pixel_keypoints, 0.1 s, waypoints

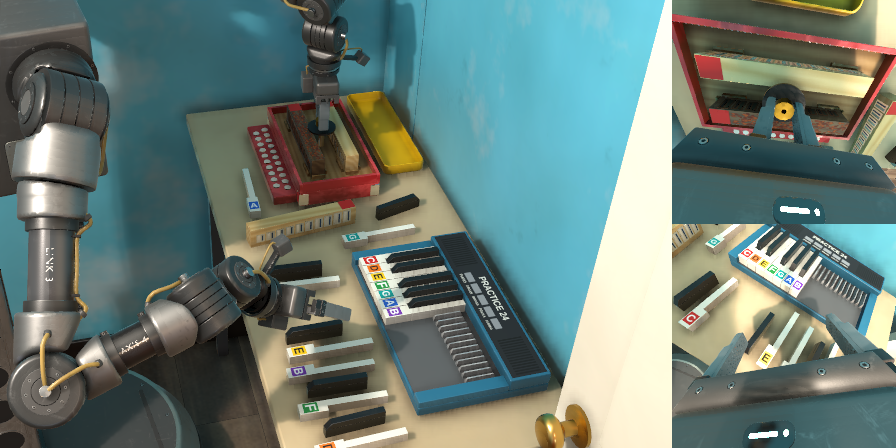R -34 139 1598, 60 22 77, 78 7 -63, 110. L -29 -219 2063, -4 78 62, 17 62 -77, 25. Base. Camera 1223, 4 -78 -62

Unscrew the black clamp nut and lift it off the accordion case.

R431607500 L486270500489347506481343493 B500500500
